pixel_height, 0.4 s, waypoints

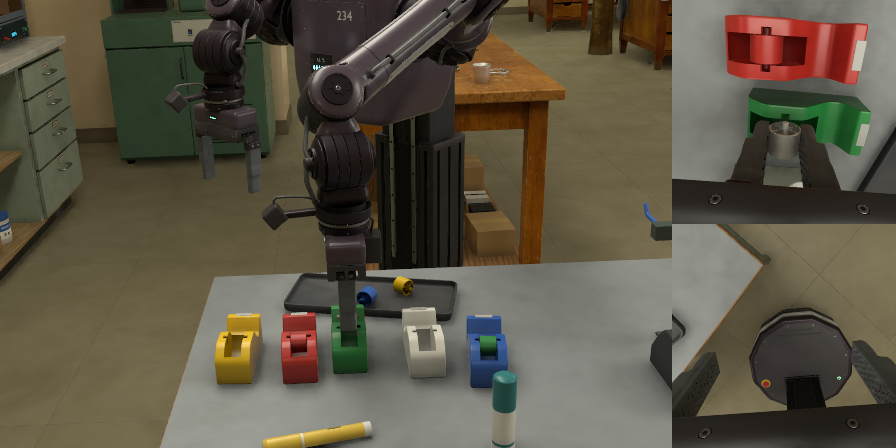R -192 405 1304, 0 100 0, -71 0 70, 110. L -5 487 952, 0 100 -1, -2 1 100, 24. Camera 554, -1 35 94, 100 4 0

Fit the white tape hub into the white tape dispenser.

R230177149500500500500 L378296095479500500490
